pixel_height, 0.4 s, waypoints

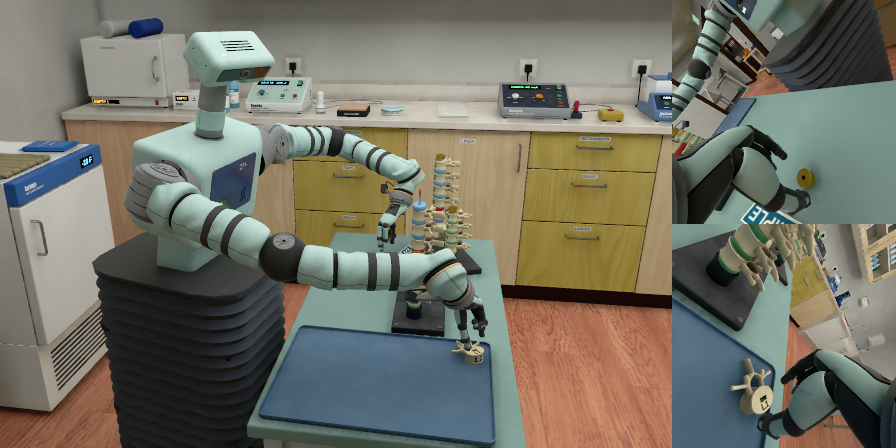R 270 670 1082, 20 97 -16, 62 0 79, 30, tips 13 10 105, 13 69 105, 5 37 62. L 133 679 1591, 0 100 0, 53 0 85, 30, tips 13 -10 105, 13 -69 105, 5 -36 63. Base. Camera 724, 0 36 93, 100 1 0

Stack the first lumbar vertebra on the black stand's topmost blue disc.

R474349026500500500501t500500500i500501500m500500499 L385252016500499500492t500494500i500506500m500500500 B500500499
